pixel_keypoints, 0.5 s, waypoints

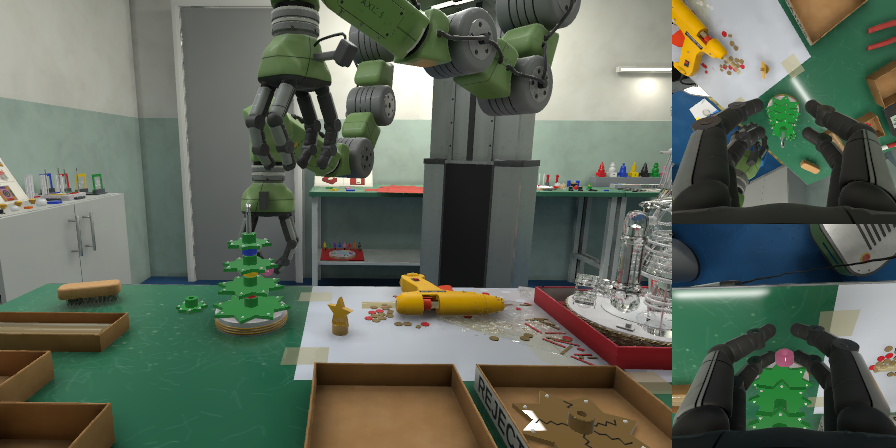R -123 73 752, -1 99 12, 100 1 -1, 15, tips 18 -16 147, 18 15 146, -18 18 147, -18 -17 147. L -52 -87 541, -1 98 18, -63 14 -77, 45, tips 19 31 147, 18 -31 146, -18 -31 147, -18 31 146. Base. Camera 270, 1 -98 -18

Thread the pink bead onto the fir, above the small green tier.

R433431546424526518441524490t500500500i500499499m500490496r500511496 L459258500440402497477401503t500500500i500499500m500500500r500500500 B500500500
